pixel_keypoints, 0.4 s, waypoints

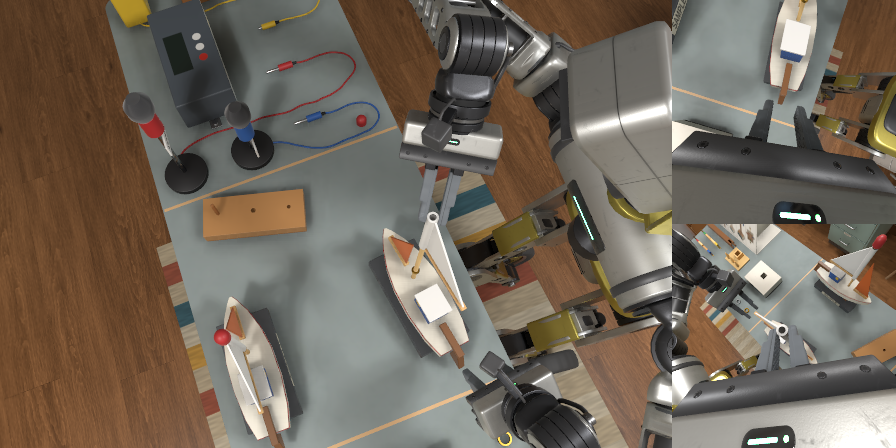R 124 -15 703, -11 85 51, -97 -20 13, 14. L 221 224 840, -19 -12 97, 89 -45 12, 30. Base. Camera 1034, -5 -34 -94

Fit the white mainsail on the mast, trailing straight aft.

R616354512603487512588482510 L684769500
